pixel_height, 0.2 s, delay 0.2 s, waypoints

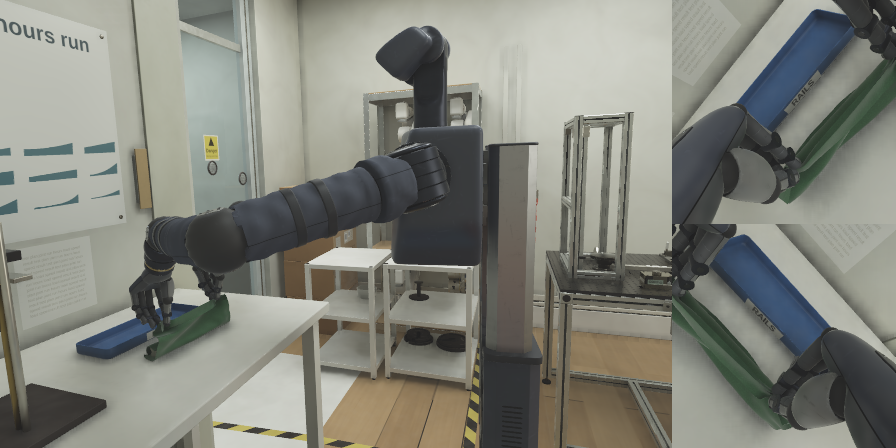R -329 330 1089, 10 99 -5, -98 10 16, 0, tips 14 37 125, 17 50 125, 4 47 126, -13 47 122, -28 49 110. L -398 337 941, 10 99 -4, 75 -10 -66, 0, tips 15 -39 125, 23 -49 125, 3 -46 125, -13 -47 122, -28 -49 109. Base. Camera 421, -1 14 99, 100 4 0

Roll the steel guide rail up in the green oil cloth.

R201299075495500490500t503523491i502486494m500494497r500500500l500501500 L152322072495500491500t503476490i496514494m501505497r500500500 B500500500
